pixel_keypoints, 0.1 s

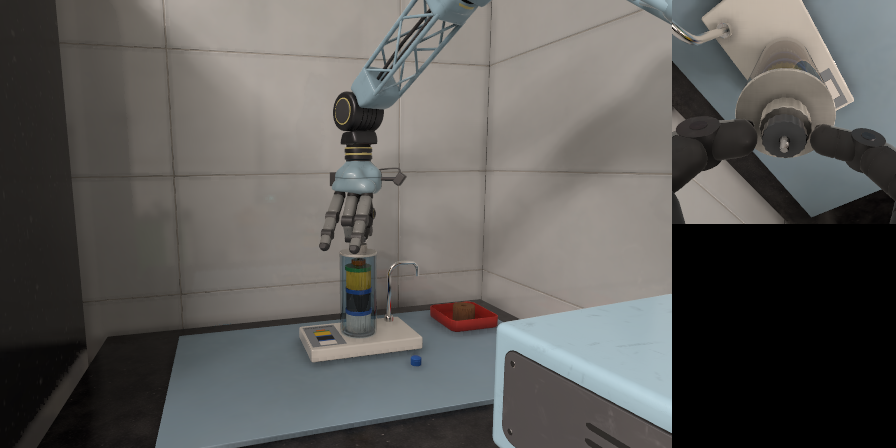R 50 38 971, 1 99 14, -35 13 -93, 36, tips 0 -31 158, 30 122 160, 0 29 160, -30 125 157. Camera 415, -1 -99 -13

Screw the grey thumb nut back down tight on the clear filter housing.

R521443500524522496518527504t500506500i500504496m500494500r500500500
